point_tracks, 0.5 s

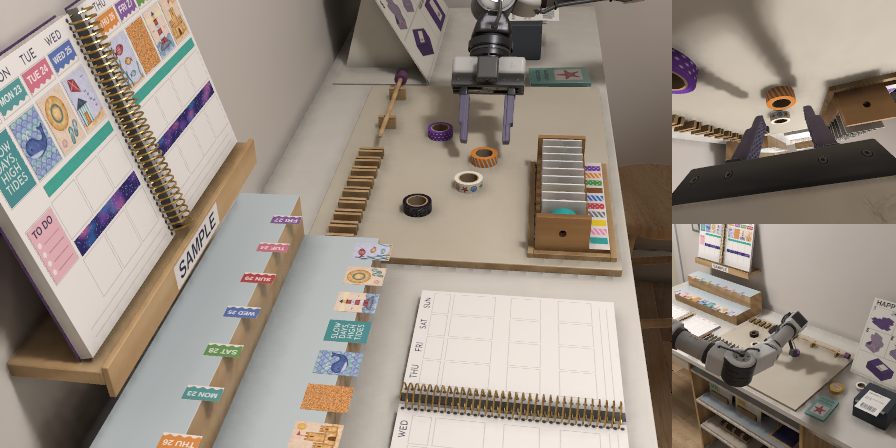R 232 -138 1290, -9 98 -15, 97 5 -22, 54. Camera 647, -8 -84 -53
0: (488.5, 60.6, 1.308)
1: (460.1, 133.6, 1.298)
2: (508.0, 135.0, 1.282)

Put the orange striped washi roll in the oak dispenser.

0: (488.4, 70.6, 1.317)
1: (459.9, 142.9, 1.307)
2: (507.5, 144.6, 1.290)
